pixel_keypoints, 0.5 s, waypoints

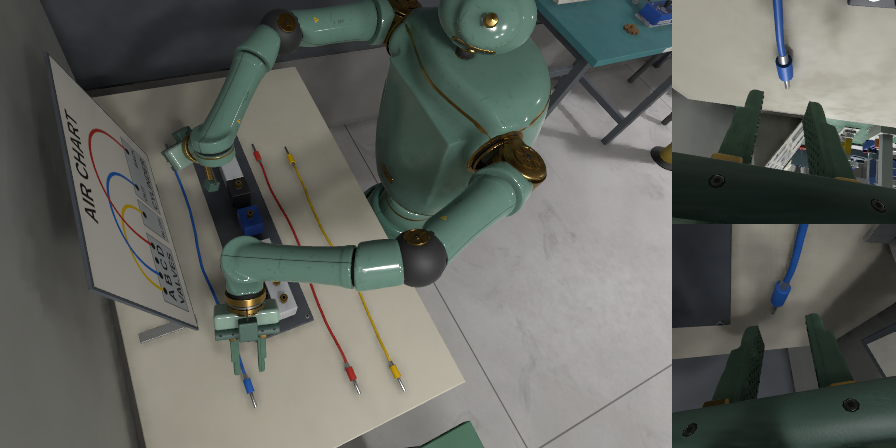R -373 -170 977, -64 -7 77, -65 59 -49, 35. L -160 261 772, -2 95 30, 97 -6 25, 33. Base. Camera 875, 18 -50 -85

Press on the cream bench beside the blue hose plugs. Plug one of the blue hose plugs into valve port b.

R353390547344387542326403543 L410649529426729526398735527 B500500500
